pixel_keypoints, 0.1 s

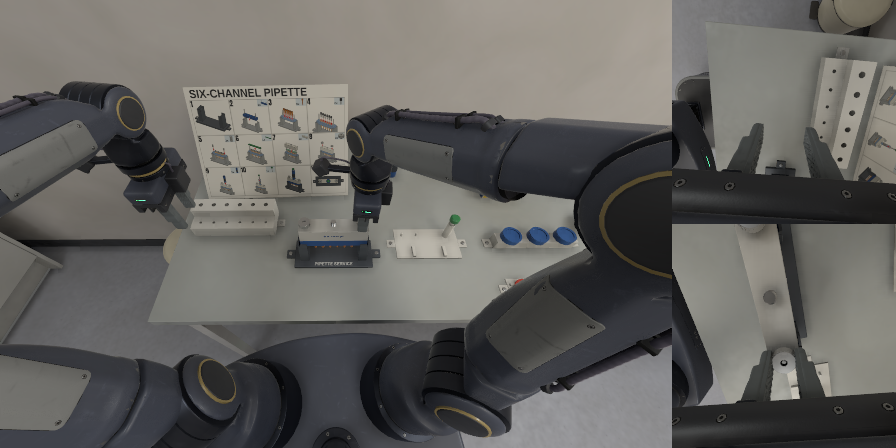R 59 -7 582, 0 57 82, 10 -82 56, 22. L -305 -22 539, 0 57 82, -1 -82 57, 42. Base. Head -6 55. Camera 1408, 0 -57 -82

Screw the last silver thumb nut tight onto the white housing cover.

R531437499525500510526488488 L315416500353462503343503497 B500500500 E500500
